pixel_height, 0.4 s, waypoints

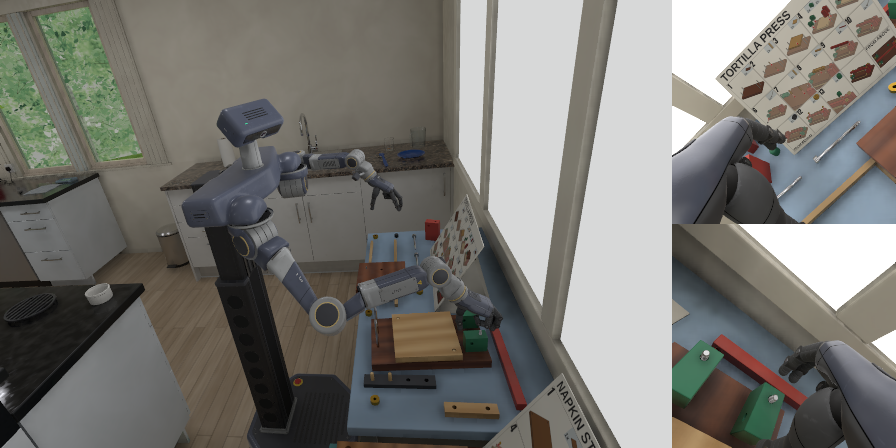R 301 774 837, 0 100 2, 100 0 -8, 71, tips 15 3 124, 24 90 125, 7 89 125, -10 40 66, -21 39 60. L 124 643 1437, 0 100 0, -95 0 32, 96, tips 15 10 124, 23 -104 125, 6 -104 126, -10 -40 66, -22 -39 59. Base. Camera 887, -6 43 90, 99 13 0

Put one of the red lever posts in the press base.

R474323118499501501501t500500500i500500500m500500500r500500500l500501499 L386206242500496500492t500487501i501508501m500506500r500500500l500500499 B500500500
